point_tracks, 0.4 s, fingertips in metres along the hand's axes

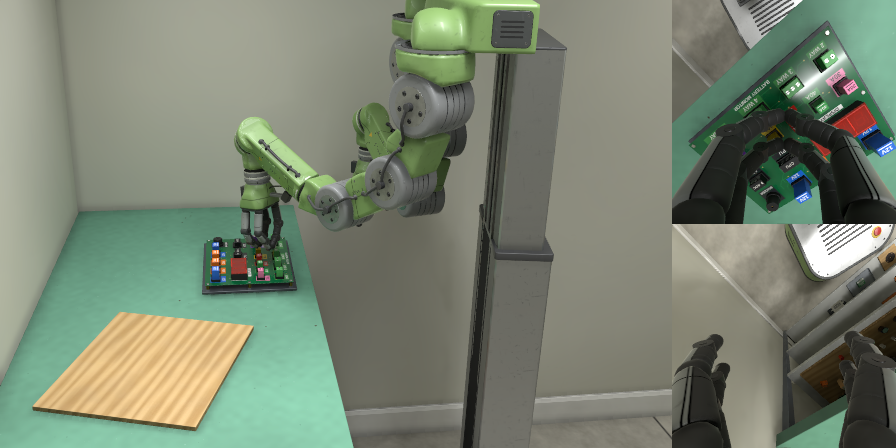R 85 -31 2162, -2 93 36, -54 30 -79, 126, tips 18 -74 147, 18 74 147, -18 74 147, -18 -74 147. L -168 45 1885, 6 95 32, -53 30 -79, 0, tips 18 7 146, 18 -6 146, -18 -7 145, -18 7 146. Base. Camera 805, 2 -93 -37
0: (368.2, 168.5, 2.119)
1: (380.4, 203.7, 2.220)
2: (352.5, 219.3, 2.105)
3 thumb: (0.018, -0.074, 0.147)
4 index: (0.018, 0.074, 0.147)
5 middle: (-0.018, 0.074, 0.147)
6 ring: (-0.018, -0.074, 0.147)
10: (258.1, 192.9, 1.848)
11: (260.4, 243.5, 1.878)
12: (265.5, 240.7, 1.893)
13 thumb: (0.018, 0.007, 0.146)
14 index: (0.018, -0.006, 0.146)
15 middle: (-0.018, -0.007, 0.145)
16 ring: (-0.018, 0.007, 0.146)
base: (0.000, 0.000, 0.000)

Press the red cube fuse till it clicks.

0: (369.1, 168.2, 2.116)
1: (381.1, 203.5, 2.218)
2: (353.2, 219.1, 2.103)
10: (259.2, 200.4, 1.831)
11: (261.7, 251.3, 1.860)
12: (266.9, 248.5, 1.876)
13 thumb: (0.018, 0.004, 0.144)
14 index: (0.018, -0.002, 0.145)
15 middle: (-0.018, -0.004, 0.144)
16 ring: (-0.018, 0.005, 0.145)
